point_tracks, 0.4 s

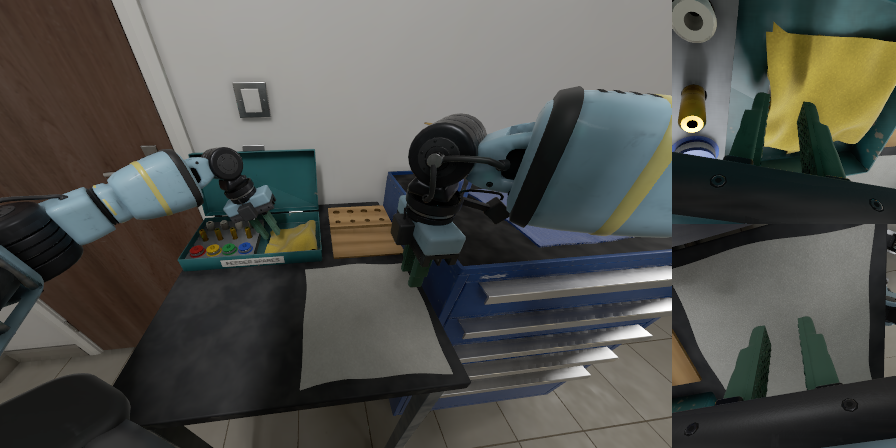R 129 82 382, 0 81 59, 10 59 -81, 24. L -178 22 611, 35 74 57, 93 -34 -13, 24. Base. Head 20 36. Camera 414, 0 -81 -58
0: (428.0, 212.4, 0.311)
1: (406.2, 262.0, 0.399)
2: (415.8, 281.6, 0.364)
10: (244.1, 195.6, 0.542)
11: (277.0, 228.5, 0.608)
12: (262.4, 233.9, 0.614)
base: (0.000, 0.000, 0.000)
head: (0.351, 0.620)

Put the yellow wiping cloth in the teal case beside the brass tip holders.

0: (428.0, 212.4, 0.311)
1: (406.3, 262.0, 0.399)
2: (415.9, 281.6, 0.364)
10: (235.7, 182.6, 0.517)
11: (270.8, 218.4, 0.584)
12: (255.7, 224.2, 0.589)
